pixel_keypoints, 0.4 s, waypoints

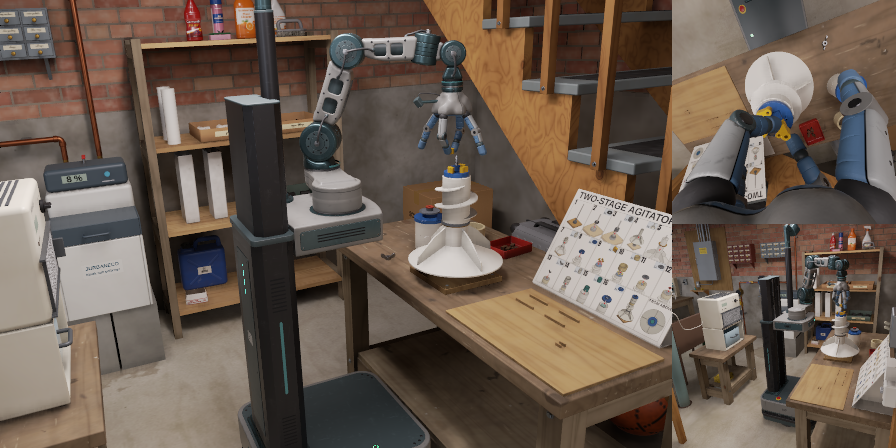R 331 -220 1663, 4 95 31, 64 -27 72, 16, tips 0 -18 157, 98 0 156, 0 17 158, -98 0 156. Base. Camera 712, -5 -95 -31

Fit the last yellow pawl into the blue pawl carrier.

R613336506611399509614397502t500507496i500500500m500487493r500500500 B500500500
